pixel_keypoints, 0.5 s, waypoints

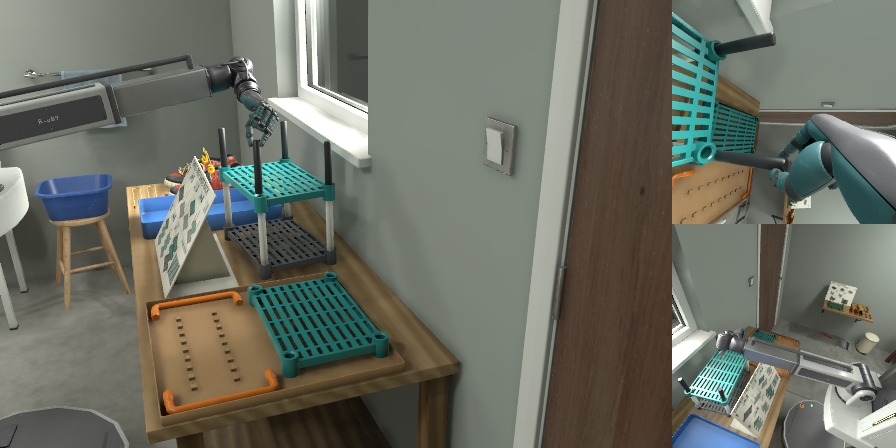R -202 -209 1557, -25 91 -33, 90 9 -42, 0, tips 16 35 122, 16 65 123, 7 33 73, -8 29 66, -17 31 59. Base. Camera 738, -2 -93 -36

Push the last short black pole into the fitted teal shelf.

R433325505416384506425384504t501510497i501493499m500500500r500500499l501500501
